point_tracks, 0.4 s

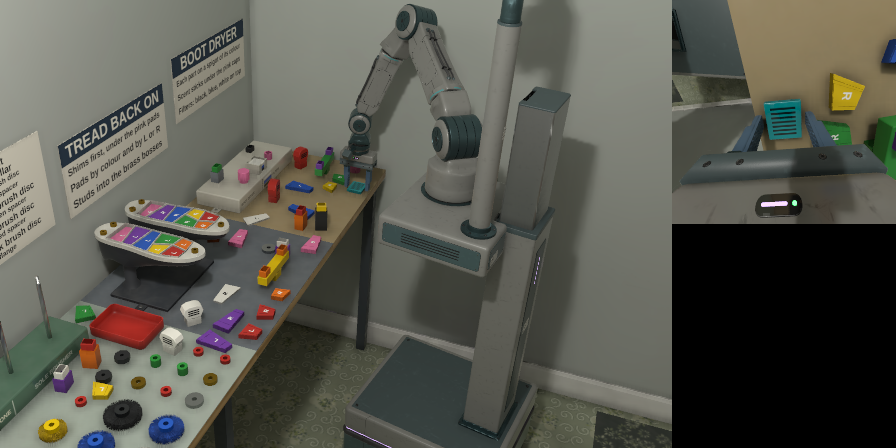R 69 -128 2425, -3 85 52, -93 -22 31, 60. Base. Camera 1174, 3 -85 -52
0: (358.0, 150.1, 2.363)
1: (367.8, 186.1, 2.413)
2: (344.8, 181.1, 2.437)
base: (0.000, 0.000, 0.000)

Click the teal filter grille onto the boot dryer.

0: (358.2, 150.2, 2.362)
1: (362.2, 184.9, 2.419)
2: (350.7, 182.4, 2.431)
